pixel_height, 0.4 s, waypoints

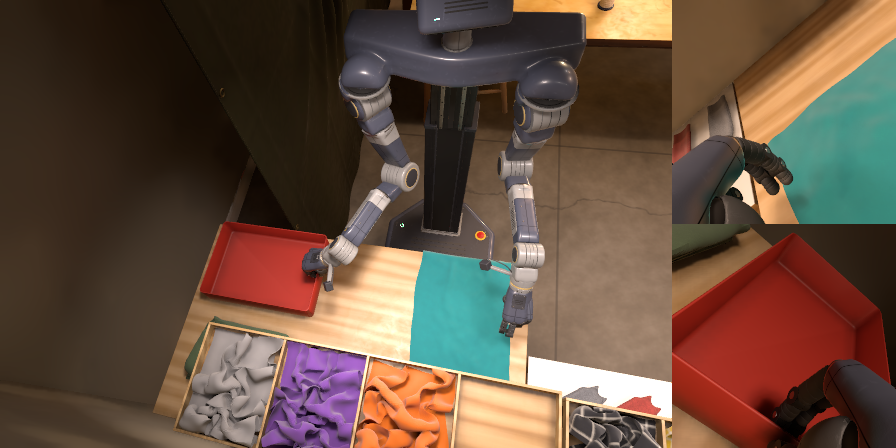R -287 1374 515, 1 100 0, -98 0 22, 0, tips 15 41 123, 24 53 125, 6 53 124, -10 41 57, -22 41 52. L 278 1363 341, -1 100 -2, 22 2 98, 60, tips 15 -10 125, 24 -85 125, 6 -84 125, -10 -40 66, -22 -39 59. Base. Camera 1436, -15 88 45, 99 16 0

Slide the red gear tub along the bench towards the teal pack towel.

R318273063500500500500t506538477i495481490m498481488r500503499l500501499 L505317073500500500499i500500501m500500500r500500500l500500500 B500500500
